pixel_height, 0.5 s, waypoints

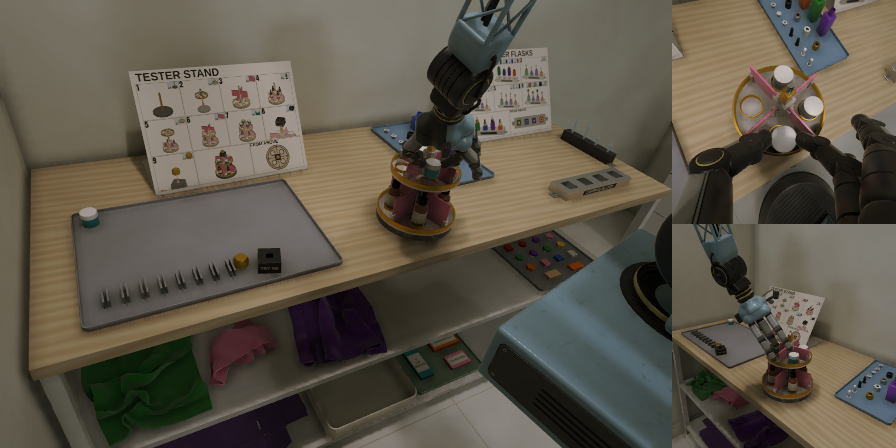R 270 482 907, 13 86 50, 99 -11 -6, 29, tips 0 -27 175, 30 96 176, 0 25 178, -30 94 176. Camera 684, 6 60 80, 99 -10 0

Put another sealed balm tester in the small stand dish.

R430168181500500501485t500513496i500500500m500479492r500500500
